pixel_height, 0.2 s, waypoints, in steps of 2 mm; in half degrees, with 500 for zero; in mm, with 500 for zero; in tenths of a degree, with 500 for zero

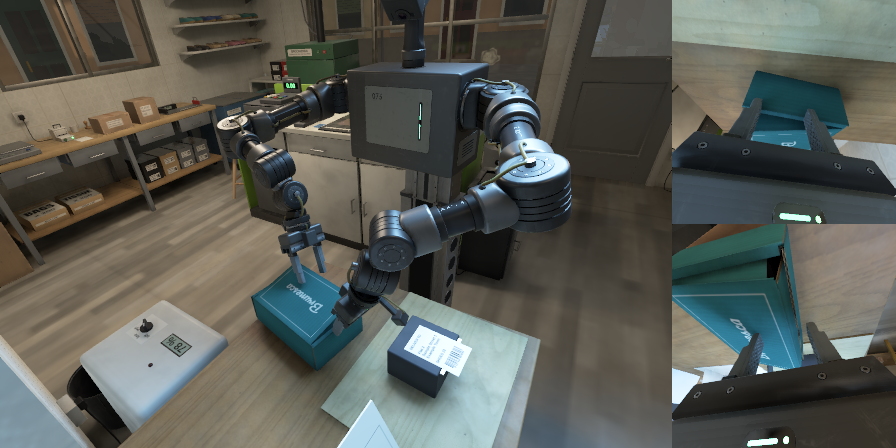R -110 566 697, 19 90 -39, 70 15 69, 61. L -21 592 551, -30 91 30, -72 0 -70, 60. Base. Camera 1500, -4 52 86, 100 8 0

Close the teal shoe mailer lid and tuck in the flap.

R313274462510500490499 L347322451500500499501 B500500500
